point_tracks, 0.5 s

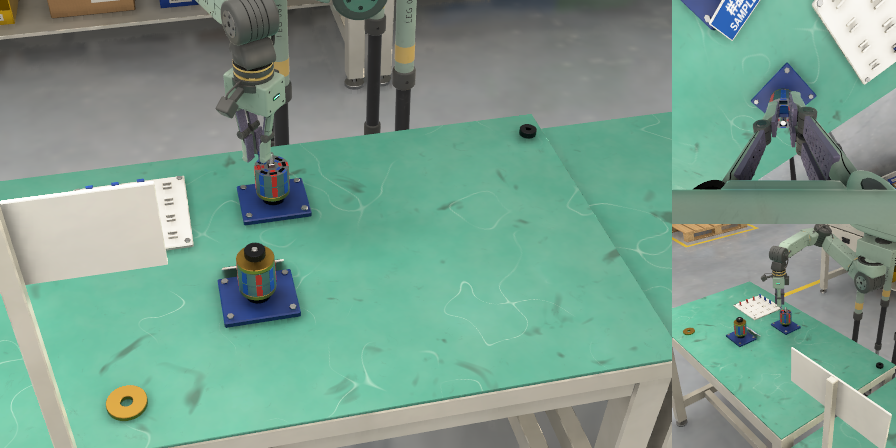R -128 -124 1565, 0 75 67, -84 -36 41, 12. Base. Camera 1088, 0 -75 -67
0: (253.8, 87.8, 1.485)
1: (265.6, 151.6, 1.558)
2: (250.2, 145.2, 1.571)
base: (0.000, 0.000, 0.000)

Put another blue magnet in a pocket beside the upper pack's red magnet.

0: (253.8, 92.3, 1.491)
1: (264.7, 155.2, 1.565)
2: (251.8, 149.8, 1.576)
